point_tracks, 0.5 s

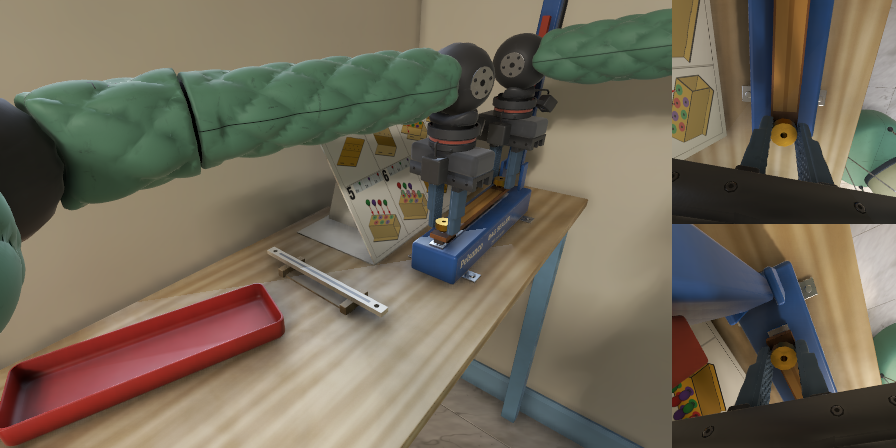R 318 -86 733, 5 88 47, 62 34 -71, 25. L 168 -3 590, 5 88 47, 61 34 -71, 25. Camera 369, -5 -88 -47
0: (510.8, 115.0, 0.677)
1: (489.7, 175.4, 0.749)
2: (511.2, 181.5, 0.717)
10: (450.6, 145.4, 0.534)
11: (455.4, 226.2, 0.574)
12: (431.9, 216.5, 0.606)

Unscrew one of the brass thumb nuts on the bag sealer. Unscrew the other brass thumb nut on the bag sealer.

0: (511.5, 114.3, 0.676)
1: (485.9, 179.2, 0.729)
2: (515.4, 176.4, 0.735)
10: (451.1, 145.1, 0.534)
11: (460.5, 219.2, 0.592)
12: (426.4, 222.7, 0.587)
